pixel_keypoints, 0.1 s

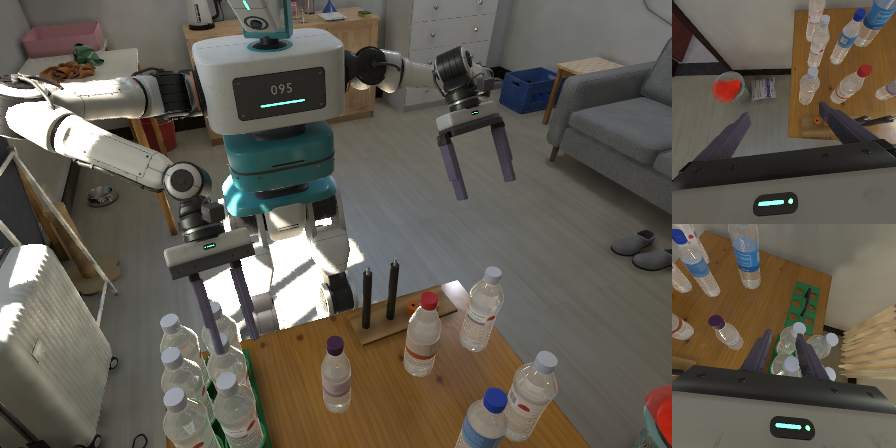R -159 182 653, 29 96 0, -88 27 -40, 45. L 321 -84 880, 30 95 11, -87 32 -37, 128. Base. Camera 1496, -2 -78 -62

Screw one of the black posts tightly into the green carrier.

R390520502432609540399636522 L633359500
